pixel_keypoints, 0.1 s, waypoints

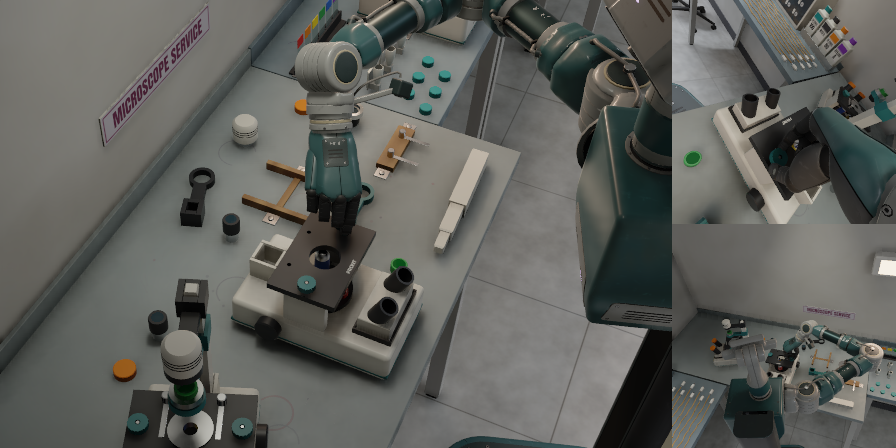R 9 -6 1415, -4 69 73, 12 72 -68, 9, tips 17 30 125, 16 63 125, 7 45 69, -10 42 62, -21 40 56. Base. Camera 1186, 5 -68 -73

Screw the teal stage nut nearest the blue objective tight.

R509402499504479501508505498t501496499i499504499r500500500l500500500 B500500499
